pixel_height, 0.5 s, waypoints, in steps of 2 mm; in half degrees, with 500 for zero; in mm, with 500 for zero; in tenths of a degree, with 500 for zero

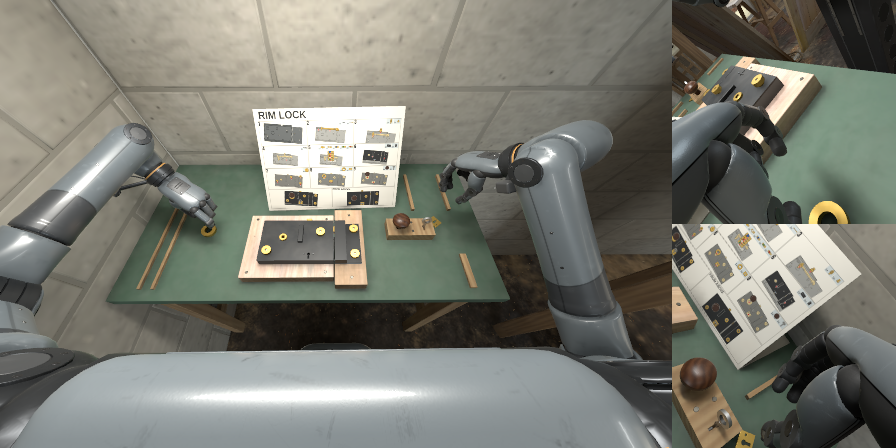R 288 415 364, 0 100 0, -45 0 89, 28, tips 17 25 124, 26 69 125, 6 70 124, -13 41 67. L -376 526 358, 1 100 -1, -92 2 38, 28, tips 17 -16 108, 27 -77 110, 6 -44 75, -13 -40 66. Base. Camera 1454, 0 84 55, 100 0 0

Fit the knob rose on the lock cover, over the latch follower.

R453191520500500500501t500500500i500500500m500500500r500500500 L200220455500500501501t500501500i500501500m500500500r500500501 B500500499
